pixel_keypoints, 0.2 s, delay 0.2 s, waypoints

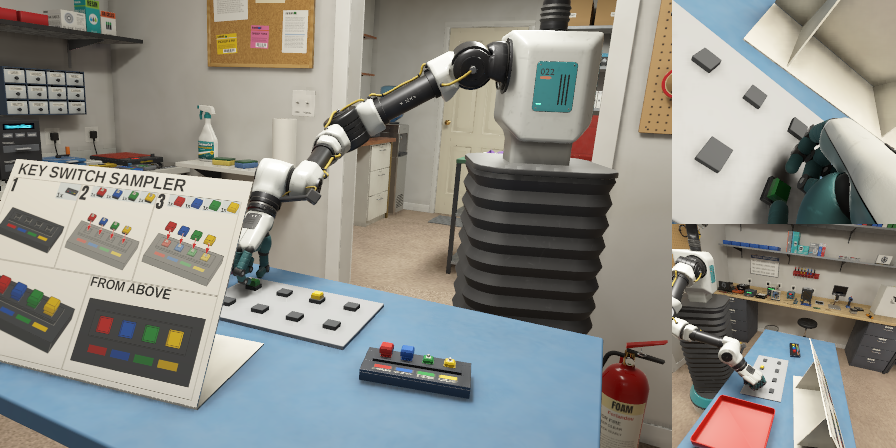R -164 116 1039, -4 97 24, -40 20 -89, 16, tips 17 25 107, 17 69 108, 7 43 75, -10 40 66, -22 39 59. Base. Camera 1234, 4 -97 -23

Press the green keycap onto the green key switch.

R417502501420587497413593505t501505500i501491500m500500500r500500500l500500500 B500500500
